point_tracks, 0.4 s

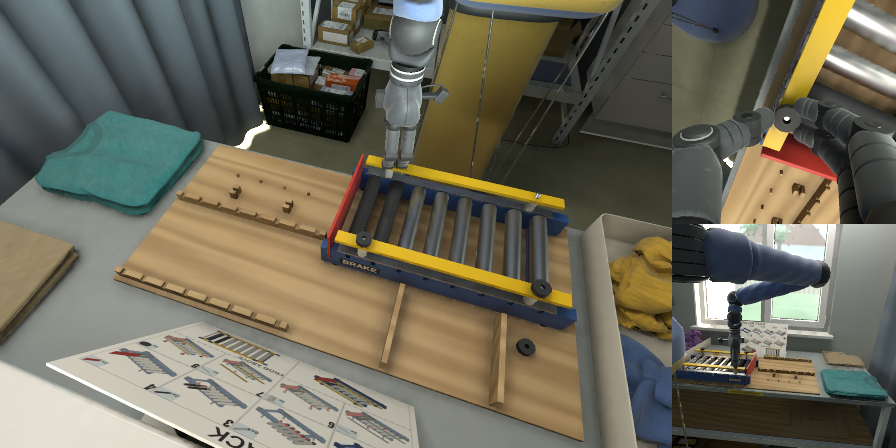R 123 -154 750, 0 59 81, 2 81 -59, 19, tips 0 -22 177, 15 20 177, -15 21 179. Base. Camera 653, 0 -59 -81
0: (399.7, 105.5, 0.653)
1: (390.0, 146.7, 0.761)
2: (392.1, 159.1, 0.738)
3: (0.000, -0.022, 0.177)
4: (0.015, 0.020, 0.177)
5: (-0.015, 0.021, 0.179)
base: (0.000, 0.000, 0.000)

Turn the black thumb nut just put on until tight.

0: (399.7, 105.8, 0.653)
1: (390.9, 145.5, 0.764)
2: (391.5, 160.8, 0.736)
3: (0.000, -0.026, 0.177)
4: (0.015, 0.024, 0.177)
5: (-0.015, 0.026, 0.179)
